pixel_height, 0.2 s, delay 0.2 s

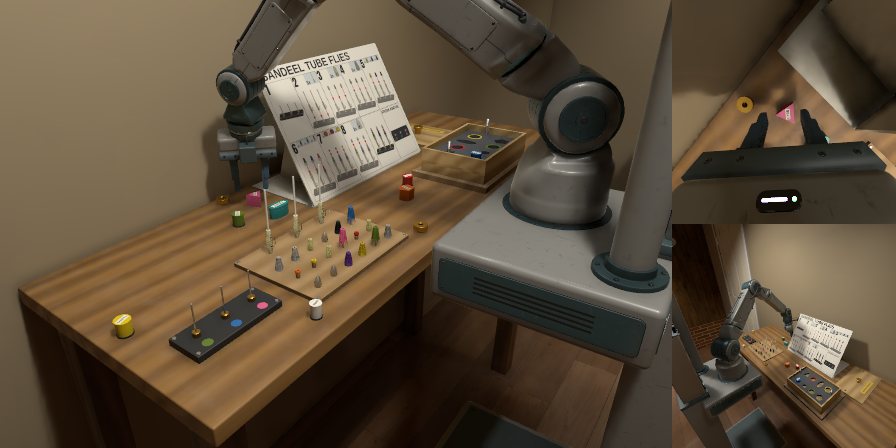R -187 429 1033, -4 98 21, 99 1 15, 46. Base. Camera 480, -1 46 89, 100 3 0

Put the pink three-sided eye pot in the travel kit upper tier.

R251189036 B500500500
